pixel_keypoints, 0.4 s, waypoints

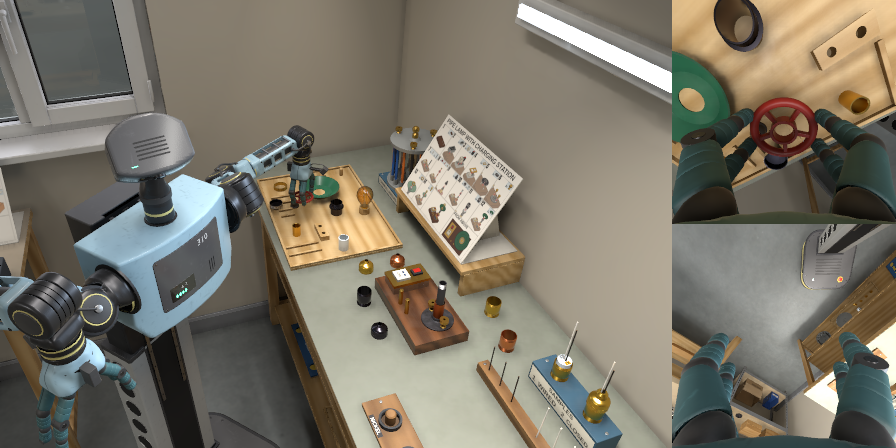R -382 285 875, 0 80 59, 50 -51 69, 112, tips 19 -66 131, 19 66 131, -19 66 131, -19 -66 131. L -115 -99 1947, -1 80 60, -28 57 -77, 61, tips 19 39 131, 19 -39 131, -19 -39 131, -19 39 131. Base. Camera 1175, 0 -80 -59

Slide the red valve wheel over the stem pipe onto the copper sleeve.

R233695500 L494430431491485435497468431t500489499i500520497m500518497r500480497 B500500500
